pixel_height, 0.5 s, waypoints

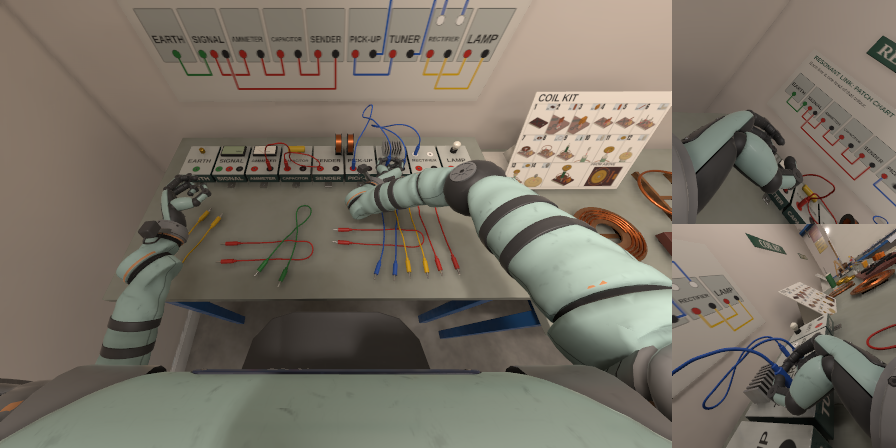R 165 503 529, 0 10 99, 100 -1 0, 0, tips 17 30 89, 16 46 91, 5 38 53. L -290 377 328, 65 0 76, 76 0 -65, 11, tips 15 -23 90, 14 -57 91, 5 -37 62. Base. Head 0 55. Camera 576, 0 87 50, 100 0 0

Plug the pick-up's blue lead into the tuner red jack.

R388158070499500500501t501519489i504481485m500499501 L202179199500500500501t500500500i499499500m500500499 B501500500 E500499
